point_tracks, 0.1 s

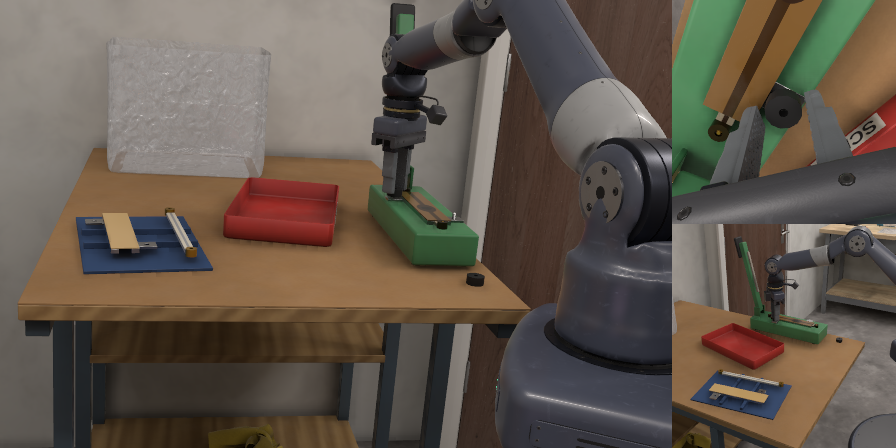R 105 -70 1488, -7 96 27, -56 18 -81, 34. Base. Camera 402, 8 -96 -26
0: (400.8, 115.4, 1.457)
1: (401.9, 181.2, 1.510)
2: (386.7, 185.5, 1.467)
base: (0.000, 0.000, 0.000)

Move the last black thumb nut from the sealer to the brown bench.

0: (400.7, 115.4, 1.457)
1: (397.2, 182.5, 1.496)
2: (391.6, 184.2, 1.480)
